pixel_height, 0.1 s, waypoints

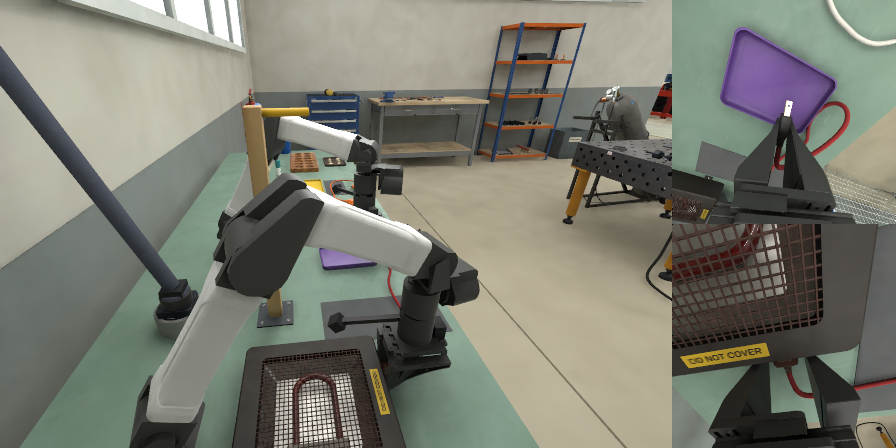R 85 495 391, -2 100 0, -14 0 99, 44. L 53 432 798, -1 100 -3, 91 2 41, 13. Camera 513, 0 44 90, 100 1 0

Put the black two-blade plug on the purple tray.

R384372020500500500500 L351237070506500502496
